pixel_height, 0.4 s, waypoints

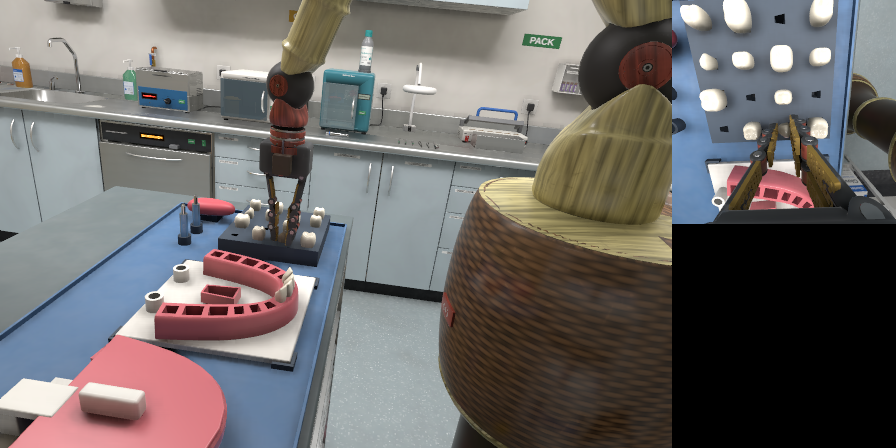R -72 342 771, 0 100 0, 99 0 -11, 19. Base. Camera 404, 4 38 92, 100 -10 0

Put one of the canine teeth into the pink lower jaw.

R283204120500490500481 B501500500
